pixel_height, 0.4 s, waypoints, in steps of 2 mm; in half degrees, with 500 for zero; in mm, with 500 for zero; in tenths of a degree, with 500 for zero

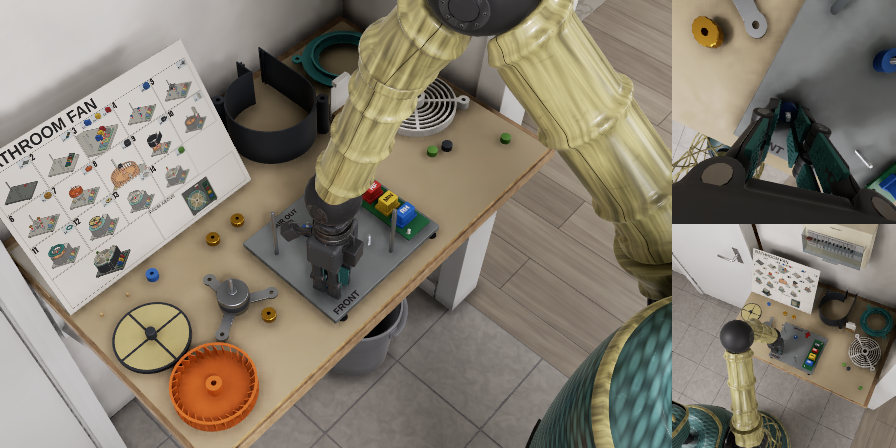R -7 1112 708, -1 100 1, 48 0 88, 20. Base. Camera 2008, 0 80 60, 100 0 0

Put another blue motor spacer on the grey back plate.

R331279448499500499515 B500500500
